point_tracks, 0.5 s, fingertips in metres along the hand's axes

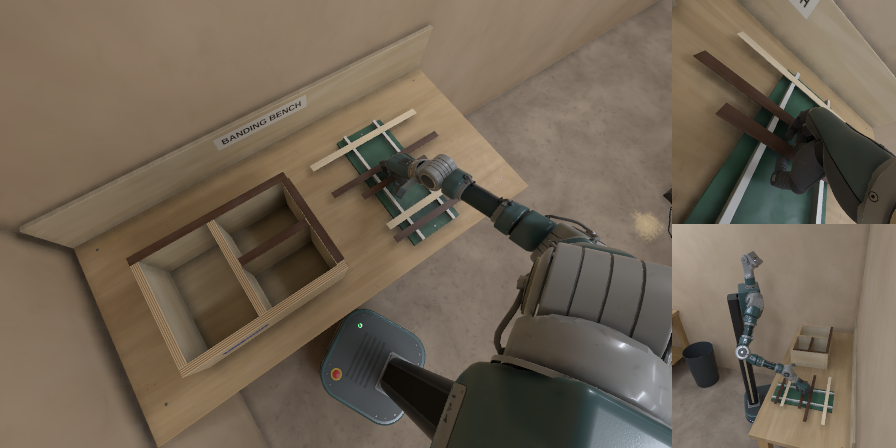R 173 -138 952, -4 33 94, -57 -78 25, 17, tips 17 25 106, 17 69 108, 6 44 74, -10 40 66, -22 40 59. Base. Camera 1645, 4 -32 -95
0: (398.6, 159.8, 0.838)
1: (393.0, 184.0, 0.947)
2: (385.9, 175.4, 0.956)
3 thumb: (0.017, 0.025, 0.106)
4 index: (0.017, 0.069, 0.108)
5 middle: (0.006, 0.044, 0.074)
6 ring: (-0.010, 0.040, 0.066)
7 little: (-0.022, 0.040, 0.059)
base: (0.000, 0.000, 0.000)

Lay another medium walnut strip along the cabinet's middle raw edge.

0: (398.3, 159.4, 0.838)
1: (391.9, 182.6, 0.948)
2: (386.4, 176.0, 0.955)
3 thumb: (0.018, 0.030, 0.106)
4 index: (0.018, 0.062, 0.108)
5 middle: (0.007, 0.044, 0.073)
